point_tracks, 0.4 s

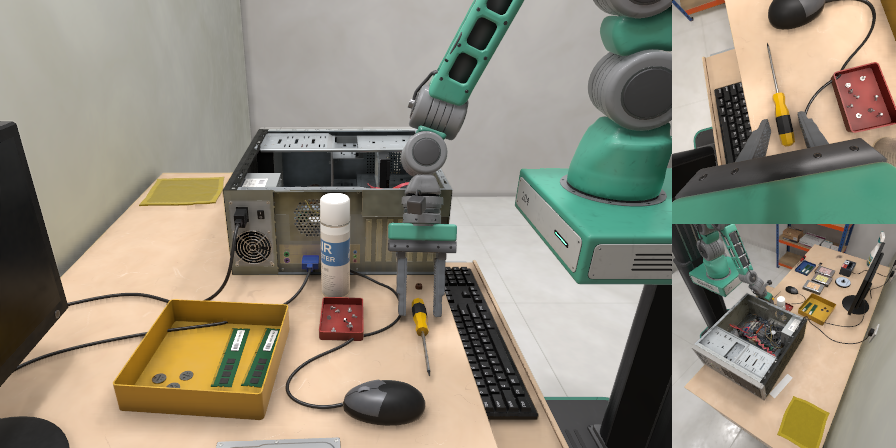R 142 144 842, -3 100 -2, -100 -3 5, 48. Camera 497, -1 -90 -43
0: (420.4, 236.9, 0.844)
1: (438.9, 308.1, 0.840)
2: (398.7, 306.8, 0.844)

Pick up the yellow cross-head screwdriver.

0: (419.7, 237.9, 0.845)
1: (426.8, 308.7, 0.842)
2: (410.4, 308.2, 0.844)
